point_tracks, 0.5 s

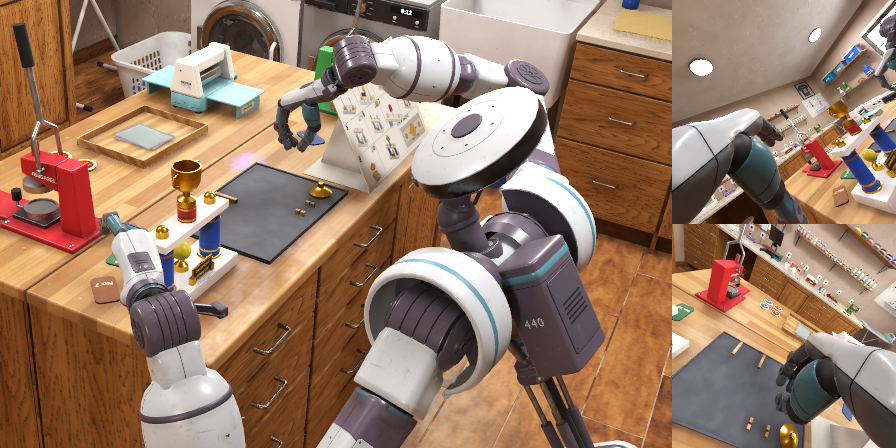R -88 -184 2060, -8 86 51, -85 -32 41, 9, tips 22 46 150, 33 75 153, 9 74 153. L -353 73 1518, -43 21 88, 26 96 -10, 119, tips 21 14 152, 30 -130 154, 6 -130 154. Base. Camera 1081, 8 -86 -51
0: (299.6, 93.3, 1.999)
1: (301.6, 144.1, 2.055)
2: (291.1, 140.5, 2.066)
3: (0.022, 0.046, 0.150)
4: (0.033, 0.075, 0.153)
5: (0.009, 0.074, 0.153)
10: (141.8, 254.2, 1.413)
11: (134.4, 307.0, 1.511)
12: (114.3, 227.0, 1.525)
13: (0.021, 0.014, 0.152)
14: (0.030, -0.130, 0.154)
15: (0.006, -0.130, 0.154)
base: (0.000, 0.000, 0.000)

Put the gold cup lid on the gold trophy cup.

0: (323.5, 107.4, 2.108)
1: (327.8, 156.0, 2.162)
2: (311.9, 151.2, 2.177)
3: (0.022, 0.036, 0.153)
4: (0.034, 0.080, 0.155)
5: (0.009, 0.079, 0.155)
10: (141.7, 254.0, 1.412)
11: (134.3, 306.9, 1.511)
12: (114.1, 227.0, 1.524)
